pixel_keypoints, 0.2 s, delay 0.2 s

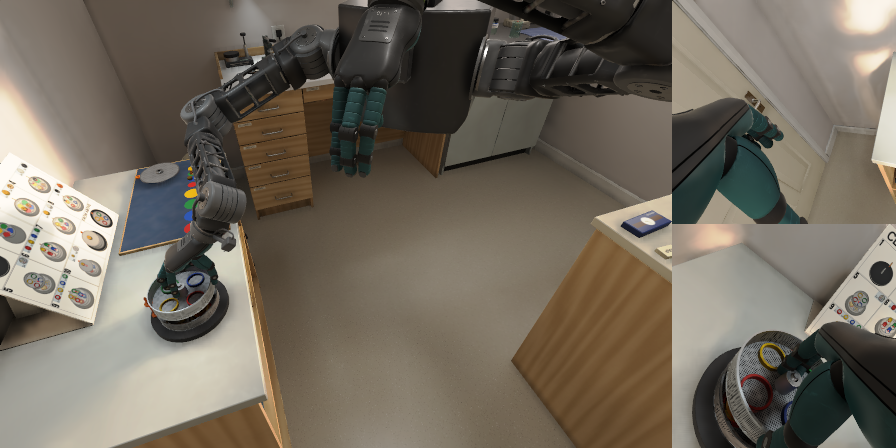R -316 135 755, 1 74 68, -95 22 -23, 69, tips 15 8 125, 24 89 128, 6 93 126, -11 43 56. L 31 -105 414, 4 74 67, 42 -62 66, 96, tips 15 12 123, 21 -106 124, 4 -106 125, -13 -107 122. Base. Camera 1537, -4 -74 -67

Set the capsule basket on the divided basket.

R343538508377586505343599509t500529496i496497500m502476496r500500500 L525207499 B500500500
